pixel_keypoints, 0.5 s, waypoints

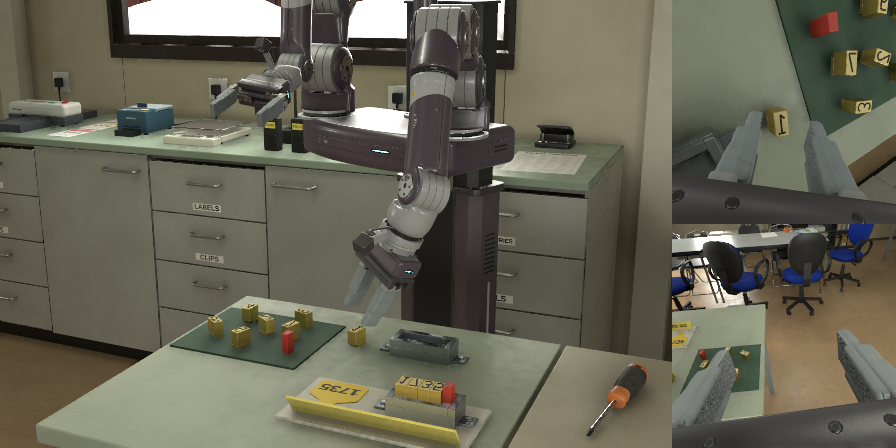R -188 -214 1746, -45 51 -73, -89 -23 40, 94. L 42 136 1450, -41 83 37, -52 -55 65, 41. Base. Camera 578, -1 -96 -26

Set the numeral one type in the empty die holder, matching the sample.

R434296500 L570536491524596501525629492 B500500500
